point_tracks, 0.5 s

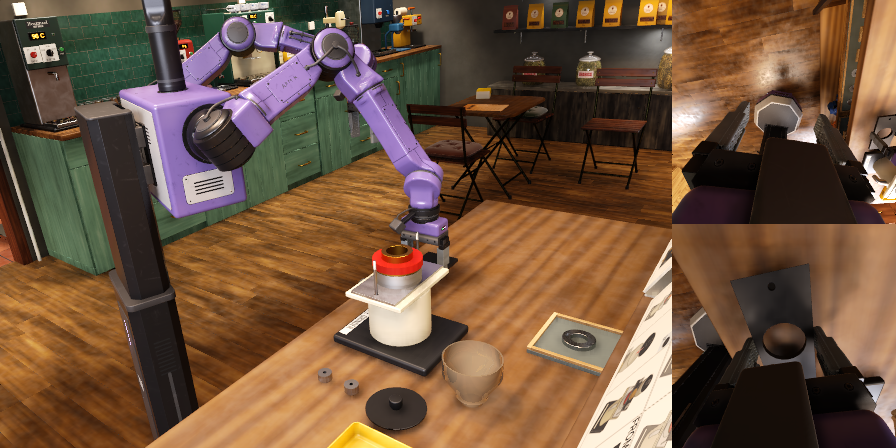R 206 99 1285, 8 92 38, 78 18 -60, 79. L 85 -257 1614, 8 92 38, 52 28 -81, 94. Base. Camera 633, -8 -92 -38
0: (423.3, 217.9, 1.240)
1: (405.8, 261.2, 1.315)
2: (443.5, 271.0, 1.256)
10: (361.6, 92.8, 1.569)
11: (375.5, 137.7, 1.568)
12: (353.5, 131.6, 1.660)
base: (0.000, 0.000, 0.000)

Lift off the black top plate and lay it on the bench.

0: (423.2, 228.8, 1.251)
1: (407.9, 271.6, 1.323)
2: (441.4, 280.6, 1.269)
10: (361.3, 92.7, 1.569)
11: (375.3, 137.6, 1.568)
12: (353.3, 131.5, 1.660)
